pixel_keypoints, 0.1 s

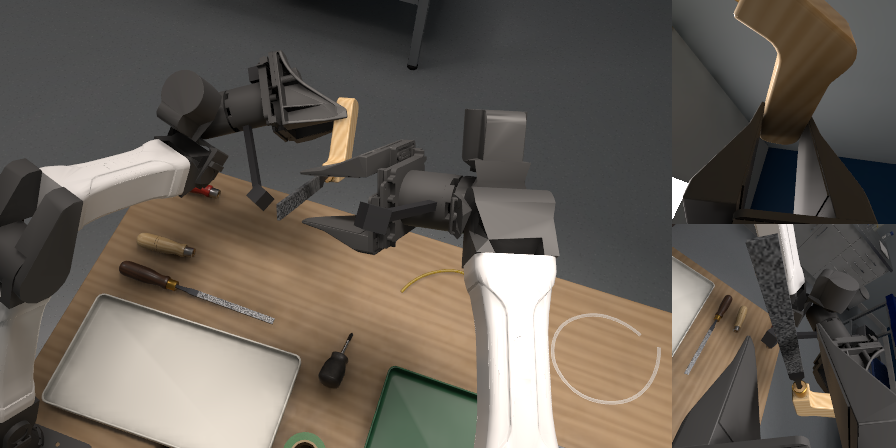R -24 -27 654, -86 -14 49, -2 -95 -31, 50. L 7 -134 800, 96 -18 -23, 26 15 95, 30. Camera 935, 3 -51 -86

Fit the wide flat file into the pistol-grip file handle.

R596478496489502497488405497 L417371499508349493500335505
